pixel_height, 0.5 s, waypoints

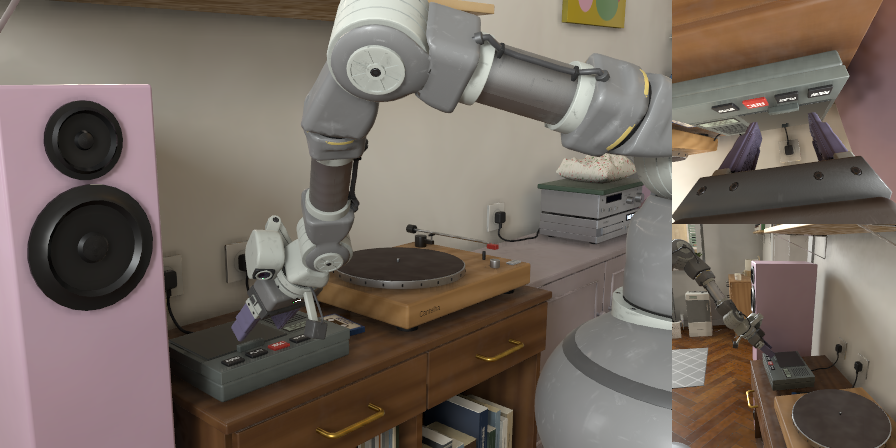R -125 366 1029, -48 71 51, -73 0 -68, 66. Camera 465, 0 20 98, 100 1 0

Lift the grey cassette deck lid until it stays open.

R249335073500499500500
